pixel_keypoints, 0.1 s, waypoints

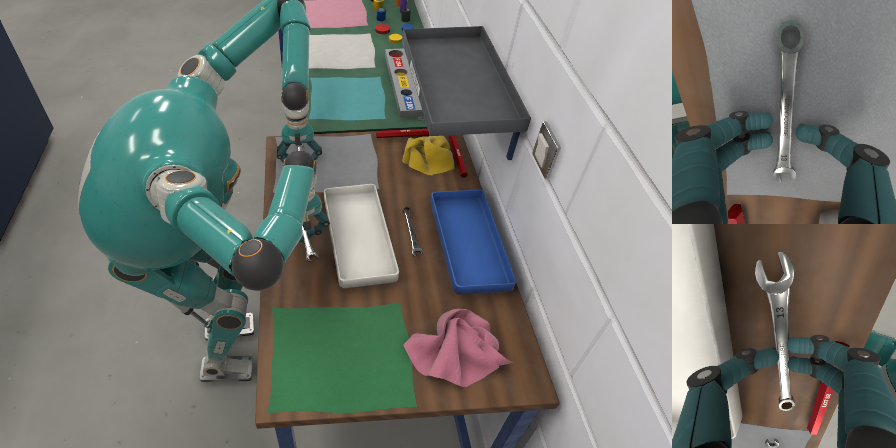R -79 32 1346, 0 68 74, -97 18 -16, 8, tips 0 -14 129, 12 11 131, -12 11 131. L -108 -182 1582, 1 67 74, 100 -5 3, 22, tips 0 20 130, 12 -19 131, -12 -19 131. Base. Camera 1045, -1 -68 -74

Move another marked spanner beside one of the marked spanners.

R466468500472517500465519501t500503498i500496498m500496498 L461348490t500500500i500500500m500500500 B500500500
